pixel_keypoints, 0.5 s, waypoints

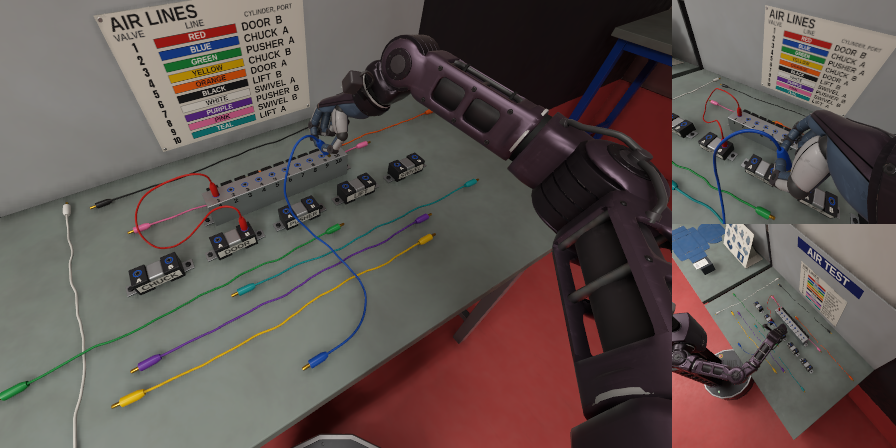R -28 -131 549, -36 79 49, -55 -60 58, 4, tips 14 26 90, 16 46 92, 6 38 53, -9 36 47, -18 35 43. Base. Head 0 50. Camera 534, 0 -64 -77

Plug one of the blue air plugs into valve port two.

R508282498484390502478383496t501506497i501490493m500500501r500500500l500500500 B500500500 E501500
